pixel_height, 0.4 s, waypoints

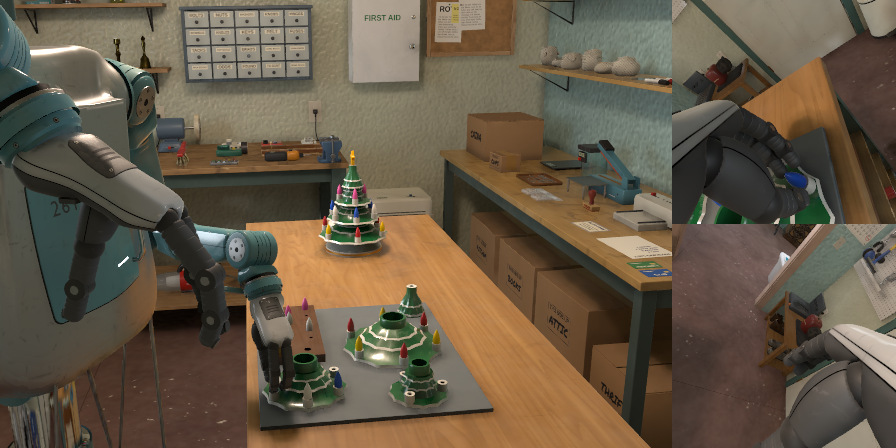R -147 207 487, 0 100 0, 96 0 -28, 96, tips 15 -12 123, 21 106 124, 4 106 125. L -113 570 1061, 0 100 0, -49 0 87, 20, tips 15 -30 124, 24 -64 125, 7 -65 125. Base. Camera 619, 0 28 96, 100 2 0

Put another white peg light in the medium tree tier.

L277348088500495501501t500500500i500500500m500500500 B500500500
